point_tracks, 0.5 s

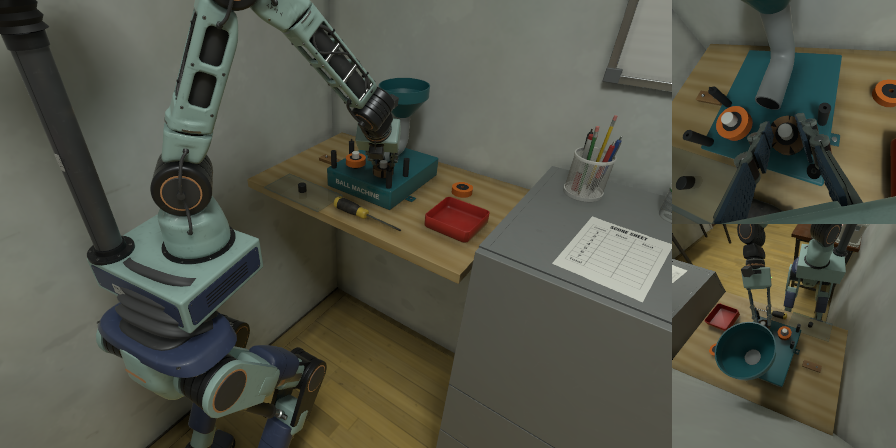R 125 -172 1142, 18 21 96, 97 11 -20, 36. Base. Camera 1425, -2 -82 -57
0: (378.7, 139.6, 1.026)
1: (371.9, 157.0, 1.147)
2: (393.0, 158.6, 1.136)
base: (0.000, 0.000, 0.000)

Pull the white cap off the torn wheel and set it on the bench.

0: (378.8, 139.6, 1.027)
1: (378.6, 157.5, 1.144)
2: (386.2, 158.1, 1.140)
